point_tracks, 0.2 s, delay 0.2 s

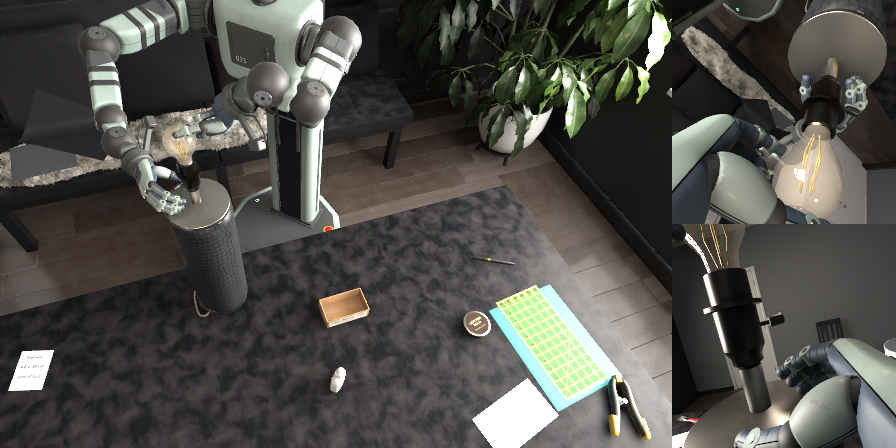R -319 -65 972, 90 36 23, -4 61 -79, 57, tips 17 5 105, 18 74 106, 3 75 105, -9 76 102. L -275 -160 840, -93 36 -2, 6 11 -99, 45, tips 12 1 105, 12 -77 105, 5 -37 55, -8 -35 49. Camera 1200, 7 -59 -81
0: (126.9, 170.0, 0.945)
1: (189.4, 182.2, 1.003)
2: (178.3, 202.5, 0.942)
3: (0.017, 0.005, 0.105)
4: (0.018, 0.074, 0.106)
5: (0.003, 0.075, 0.105)
6: (-0.009, 0.076, 0.102)
10: (245.9, 111.6, 0.842)
11: (179.6, 133.7, 0.807)
12: (189.0, 136.7, 0.872)
13: (0.012, 0.001, 0.105)
14: (0.012, -0.077, 0.105)
15: (0.005, -0.037, 0.055)
16: (-0.008, -0.035, 0.049)

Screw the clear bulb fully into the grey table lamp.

0: (127.4, 171.3, 0.947)
1: (189.7, 183.3, 1.006)
2: (178.7, 203.8, 0.945)
3: (0.013, 0.005, 0.104)
4: (0.018, 0.074, 0.105)
5: (0.004, 0.075, 0.105)
6: (-0.010, 0.076, 0.102)
10: (238.0, 100.7, 0.860)
11: (181.5, 133.4, 0.809)
12: (184.0, 136.9, 0.873)
14: (0.013, -0.080, 0.105)
15: (0.005, -0.036, 0.062)
16: (-0.008, -0.034, 0.054)
